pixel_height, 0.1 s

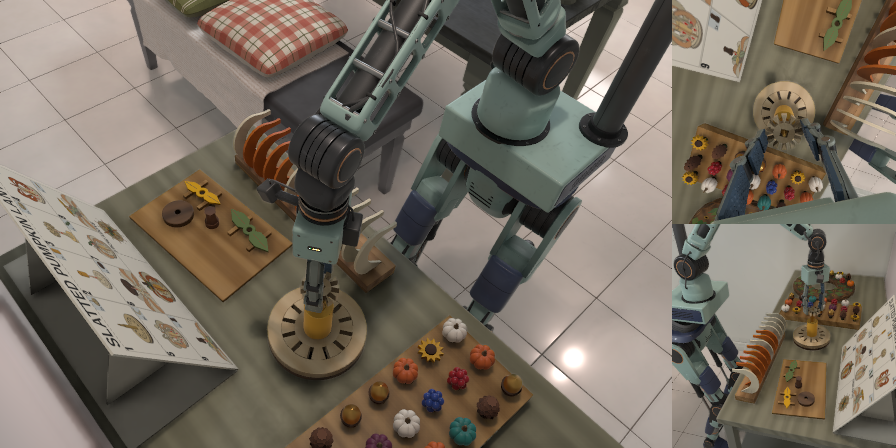R 18 770 485, 1 100 0, 21 0 98, 58. Base. Camera 939, 4 79 61, 100 -6 0

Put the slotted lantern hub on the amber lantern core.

R318286155500500500491 B500500500
